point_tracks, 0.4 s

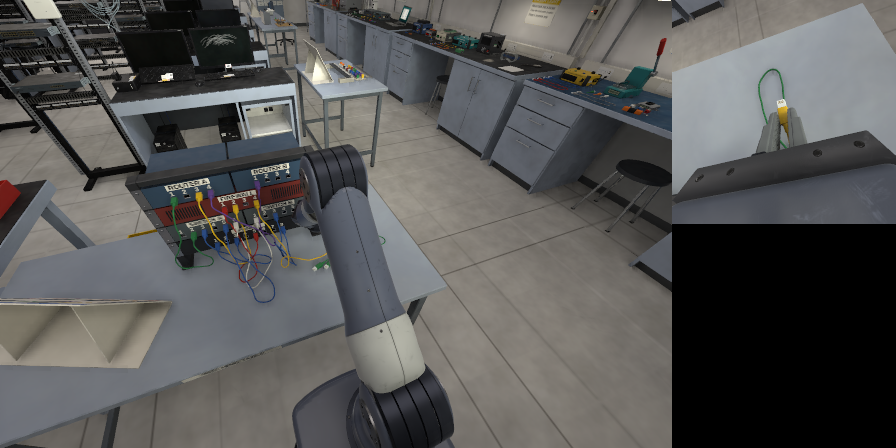R 56 50 898, 64 35 69, 35 67 -66, 13. Base. Head -20 45. Camera 753, 0 -71 -71
0: (328.6, 225.3, 0.816)
1: (349.3, 234.0, 0.909)
2: (353.1, 240.7, 0.887)
base: (0.000, 0.000, 0.000)
head: (-0.351, 0.785)

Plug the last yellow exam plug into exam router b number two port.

0: (317.6, 219.3, 0.764)
1: (337.6, 225.8, 0.866)
2: (341.3, 229.3, 0.855)
